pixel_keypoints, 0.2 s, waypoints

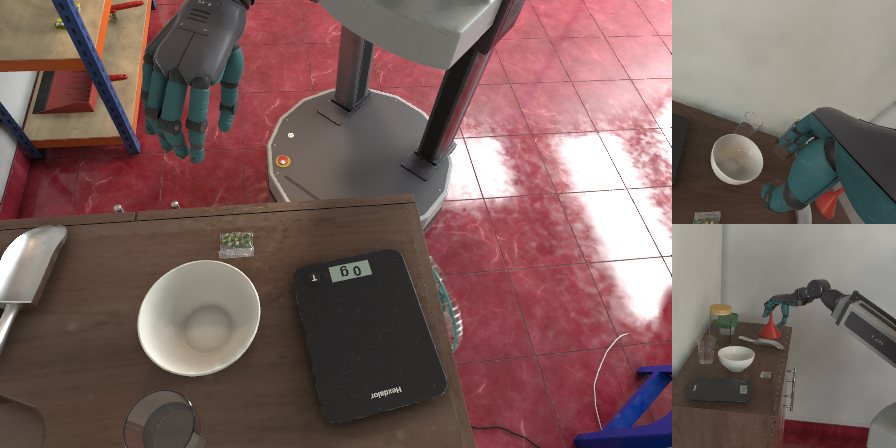R -138 -97 500, -15 75 65, -31 58 -75, 54, tips 15 12 122, 21 82 123, 4 81 123, -12 82 120, -27 85 106. Camera 636, 7 -50 -86

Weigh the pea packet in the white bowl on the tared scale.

R361248560375396525349432528t500505500i500496500m500496500r500497500l500498501
